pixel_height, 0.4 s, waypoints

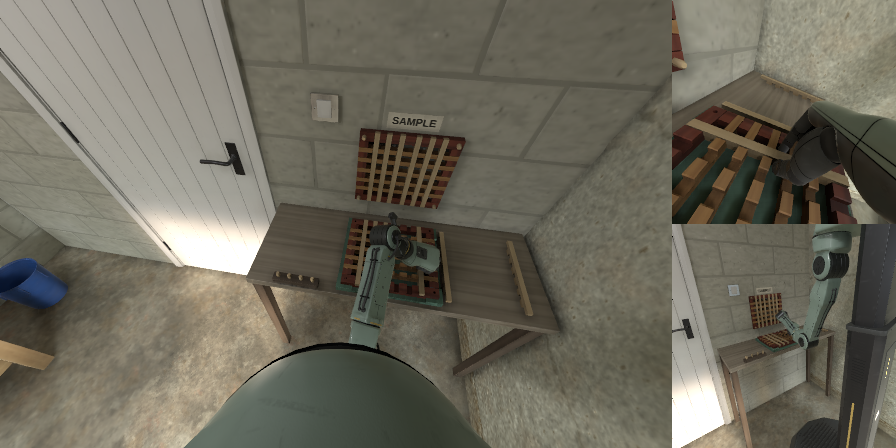R 296 755 478, 16 95 26, 97 -9 -24, 5, tips 19 40 149, 21 73 151, 8 54 76, -14 52 67. Base. Head 1 49. Camera 796, 0 76 66, 100 0 0

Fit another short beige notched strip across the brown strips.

R420261042500500500506t500496500i499505500m500499500r500500500 B500500500 E500501
